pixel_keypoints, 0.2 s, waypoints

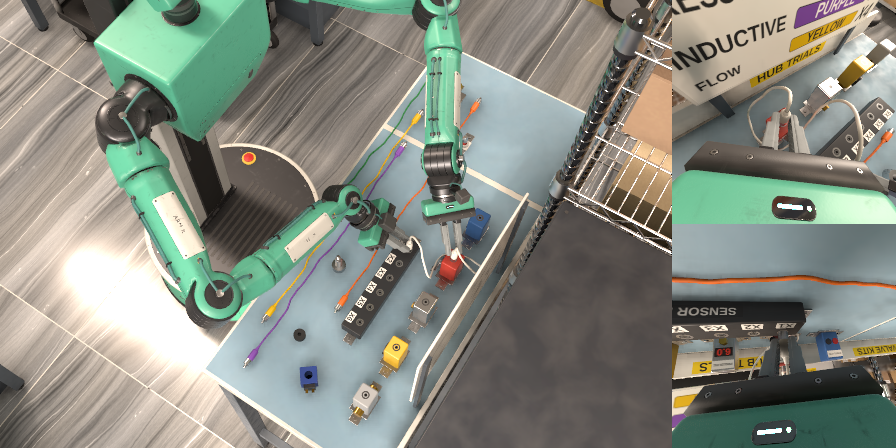R 161 46 1863, 71 47 52, 27 -87 42, 13. L 266 56 1803, 17 95 28, -98 19 -6, 14. Base. Camera 1759, -3 -44 -90

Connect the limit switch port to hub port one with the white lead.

R533494500567534503568524500 L610462500611538502620535502 B500499500
